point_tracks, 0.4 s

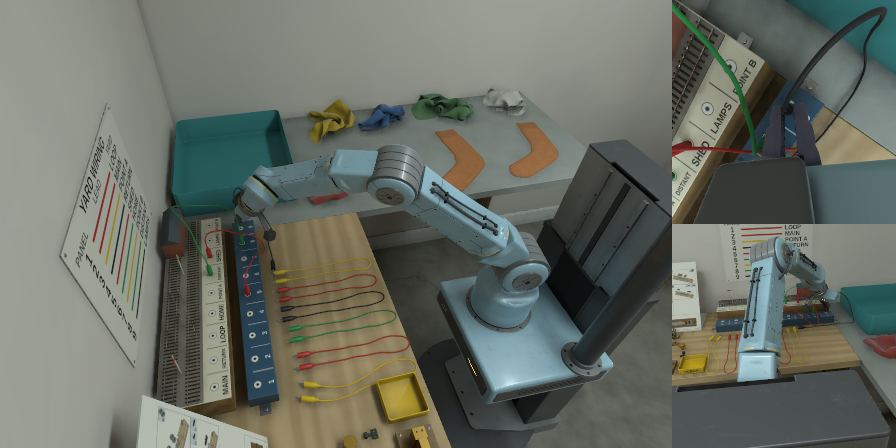R -260 -15 1150, -49 37 79, 53 -59 61, 10. Base. Camera 865, 0 -72 -69
0: (253.9, 198.9, 1.056)
1: (234.9, 220.8, 1.141)
2: (242.4, 214.3, 1.159)
base: (0.000, 0.000, 0.000)

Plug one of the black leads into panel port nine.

0: (253.8, 199.6, 1.057)
1: (236.2, 220.5, 1.145)
2: (241.2, 216.3, 1.158)
